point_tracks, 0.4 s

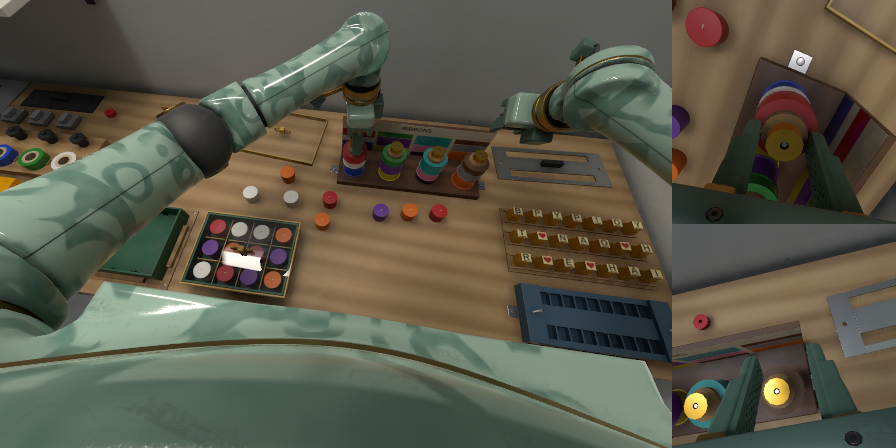R 341 -193 527, 7 -15 99, 99 12 -5, 37. L 45 -185 596, 1 43 90, -2 -90 43, 37. Base. Camera 568, 0 -43 -90
0: (551.3, 109.9, 0.409)
1: (492.0, 124.6, 0.528)
2: (521.4, 127.5, 0.526)
10: (358.9, 94.1, 0.488)
11: (354.2, 130.9, 0.608)
12: (355.6, 150.6, 0.584)
base: (0.000, 0.000, 0.000)

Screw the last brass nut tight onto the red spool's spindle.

0: (551.2, 109.8, 0.408)
1: (491.9, 124.6, 0.528)
2: (521.3, 127.5, 0.525)
10: (358.8, 94.1, 0.488)
11: (344.2, 135.2, 0.604)
12: (365.5, 146.4, 0.589)
